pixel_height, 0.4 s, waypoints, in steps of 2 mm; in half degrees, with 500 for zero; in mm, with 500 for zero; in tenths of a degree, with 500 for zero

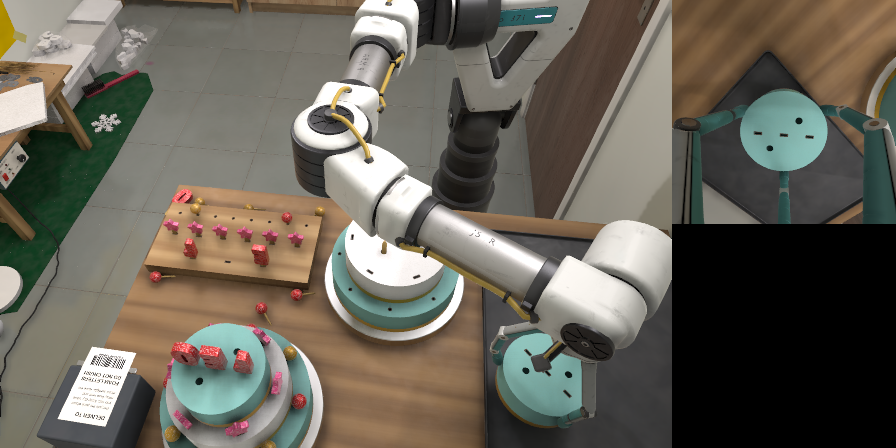R 275 731 270, 0 100 0, -13 0 99, 118, tips 0 -65 199, 56 33 199, -57 33 200. Base. Camera 1638, -3 79 61, 100 4 0

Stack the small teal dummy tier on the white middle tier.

R498287513500456501485t500514500i482488500m519489500 B500500500
